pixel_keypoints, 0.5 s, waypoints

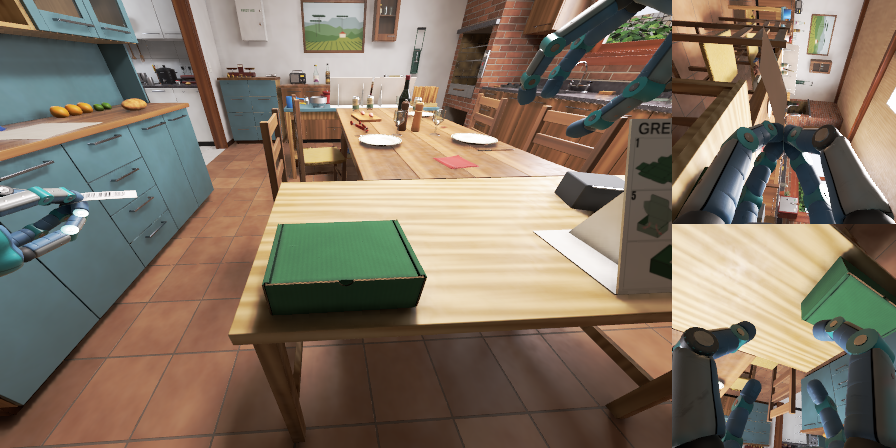R 246 -128 239, -18 55 82, -96 -28 -2, 67, tips 0 -40 123, 40 0 124, 0 40 123, -40 0 123. L -344 -27 289, 12 -51 85, -74 -62 -27, 0, tips 0 6 122, 7 0 123, 0 -7 122, -6 0 123. Base. Head 3 35. Camera 1104, 0 -82 -57

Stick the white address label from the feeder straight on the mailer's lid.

R722166809663363702607358655t500500500i499500500m500499500r500500499 L193554562322470538333486524t500485491i485500492m501511494r518500489 B500500500 E500500
